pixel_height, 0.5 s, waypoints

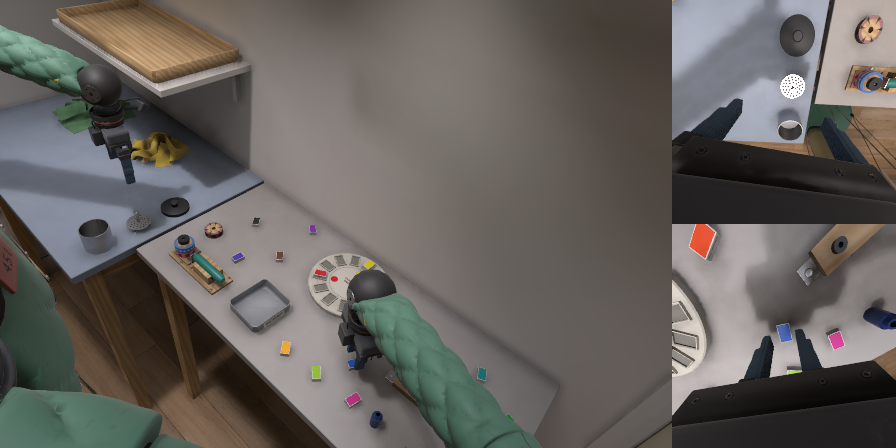R 128 815 495, 0 100 0, 32 0 -95, 32. L -462 669 894, 0 100 0, 62 0 -79, 110. Camera 853, 7 67 74, 99 -10 0

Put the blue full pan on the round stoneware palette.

R354360020 L120165184500500500500
